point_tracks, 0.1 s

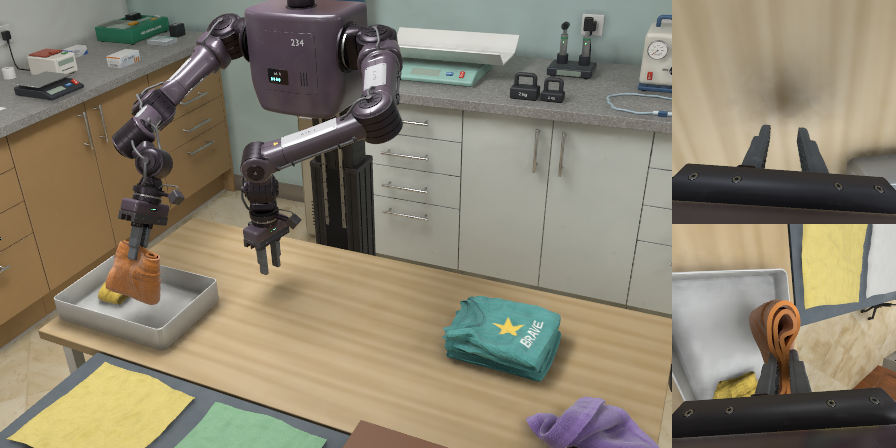R -446 68 1632, -20 98 2, -43 -7 -90, 11. L -160 101 1780, 5 88 47, -62 40 -68, 32. Base. Camera 985, -5 -88 -47
0: (145.6, 200.8, 1.630)
1: (140.0, 253.7, 1.645)
2: (130.6, 253.3, 1.618)
10: (264.3, 221.2, 1.723)
11: (261.9, 269.3, 1.763)
12: (276.4, 259.8, 1.798)
base: (0.000, 0.000, 0.000)

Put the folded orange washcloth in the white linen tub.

0: (145.0, 205.5, 1.630)
1: (137.3, 258.5, 1.641)
2: (129.1, 257.7, 1.616)
10: (264.3, 221.2, 1.723)
11: (261.8, 269.3, 1.762)
12: (276.4, 259.9, 1.798)
